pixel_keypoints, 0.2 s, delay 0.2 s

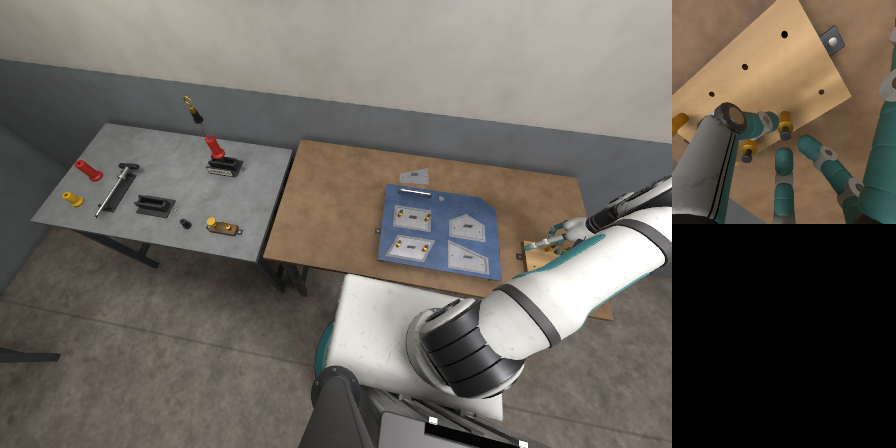R 759 73 912, -1 44 90, 18 -88 44, 26, tips 0 -21 146, 112 -36 129, 13 17 147, -12 17 147, -113 -37 129. Base. Camera 923, 0 -44 -90

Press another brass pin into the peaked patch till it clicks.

R741513528715546523711523527t500499500i501500500m500500500r500500500l500500500 B500500500
